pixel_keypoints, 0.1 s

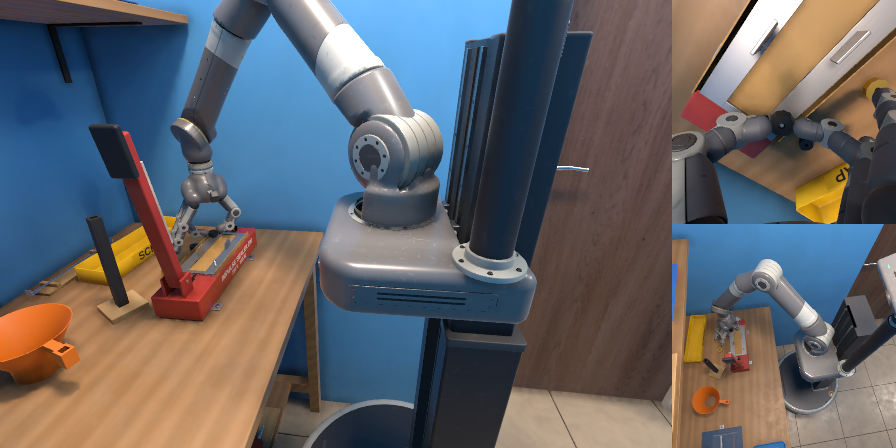R -341 27 963, 1 90 43, -85 23 -47, 21, tips 0 -25 158, 30 100 175, 0 20 160, -30 103 174. Base. Camera 511, -1 -90 -43

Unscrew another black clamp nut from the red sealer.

R369452501385510501367516501t500498500i500500500m500503500r500504497
